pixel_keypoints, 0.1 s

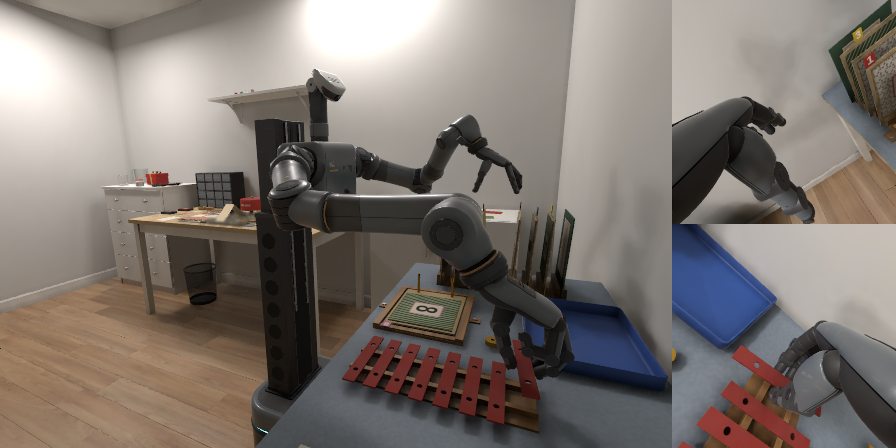R 269 196 492, 3 98 19, 93 4 -37, 17, tips 17 30 123, 25 63 124, 6 63 124, -13 40 66. L 507 -111 1096, 3 98 19, -89 -6 46, 96, tips 17 13 122, 29 -106 123, 6 -107 125, -18 -107 121. Base. Camera 348, -3 -98 -19

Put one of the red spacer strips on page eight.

R678544566664657556679658574t501513496i499493498m500495498r500500497 L660389500 B500500500
